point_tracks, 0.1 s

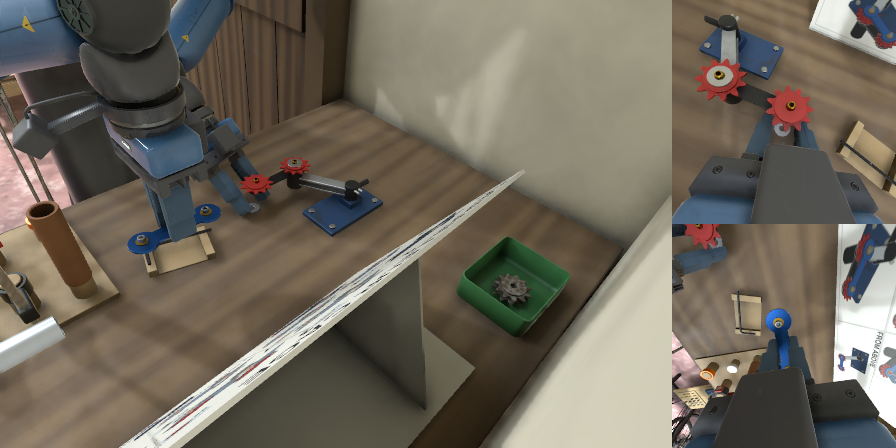R -176 -3 465, -6 73 68, 70 52 -49, 17. L -135 -39 674, 56 80 23, -52 55 -65, 34. Base. Camera 1276, 6 -73 -68
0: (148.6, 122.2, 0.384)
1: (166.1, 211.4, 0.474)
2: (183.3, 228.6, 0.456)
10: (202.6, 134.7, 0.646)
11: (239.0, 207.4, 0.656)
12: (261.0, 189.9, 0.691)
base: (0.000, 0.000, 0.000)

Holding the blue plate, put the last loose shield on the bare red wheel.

0: (149.0, 122.6, 0.383)
1: (170.2, 215.5, 0.470)
2: (179.5, 224.9, 0.460)
10: (203.3, 136.1, 0.646)
11: (243.1, 206.0, 0.663)
12: (258.1, 194.0, 0.686)
